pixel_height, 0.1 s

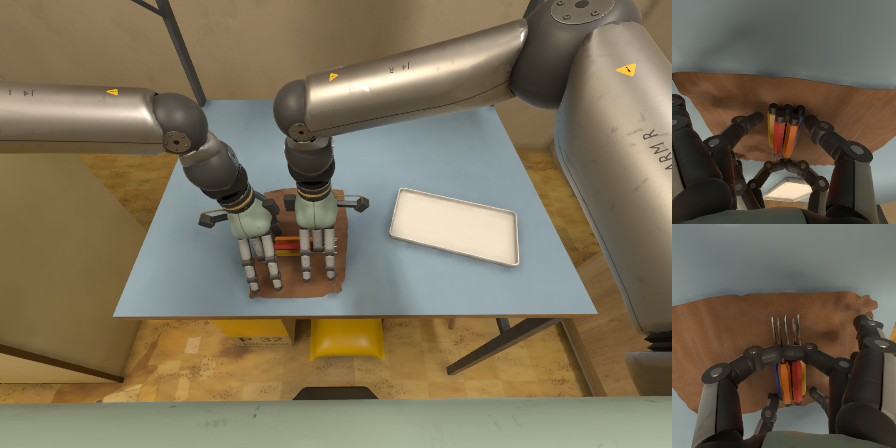R -32 549 338, 4 99 -9, -1 -9 -100, 0, tips 0 -10 128, 23 82 143, 0 4 130, -23 88 141. L -128 547 330, 24 97 0, -1 0 100, 46, tips 0 33 145, 23 -103 129, 0 -31 147, -23 -103 129. Base. Camera 571, 0 82 57, 100 0 0

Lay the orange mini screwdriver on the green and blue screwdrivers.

R320240022t500499500i500500500m500501500r500500500 L274243023500500500501t500501500i500501501m500501500r500500500 B500500500
